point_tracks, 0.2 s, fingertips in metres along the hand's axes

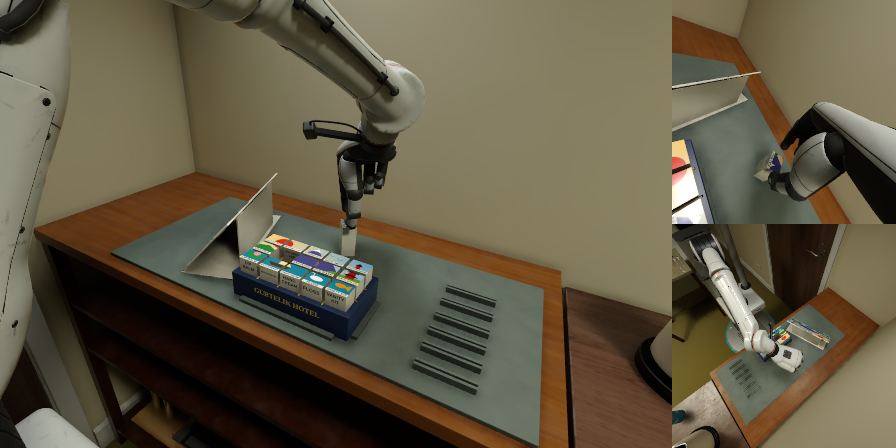R 27 -26 761, -5 87 50, -11 -50 86, 28, tips 21 32 176, 22 101 178, 8 62 105, -14 57 93, -31 56 84. Base. Camera 436, 5 -89 -46
0: (352.3, 155.6, 0.701)
1: (349.7, 215.9, 0.740)
2: (346.5, 205.2, 0.781)
3 thumb: (0.021, 0.032, 0.176)
4 index: (0.022, 0.101, 0.178)
5 middle: (0.008, 0.062, 0.105)
6 ring: (-0.014, 0.057, 0.093)
7 little: (-0.031, 0.056, 0.084)
base: (0.000, 0.000, 0.000)

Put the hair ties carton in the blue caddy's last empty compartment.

0: (351.4, 161.7, 0.708)
1: (349.4, 221.2, 0.747)
2: (346.1, 210.3, 0.788)
6 ring: (-0.014, 0.057, 0.094)
7 little: (-0.030, 0.056, 0.084)
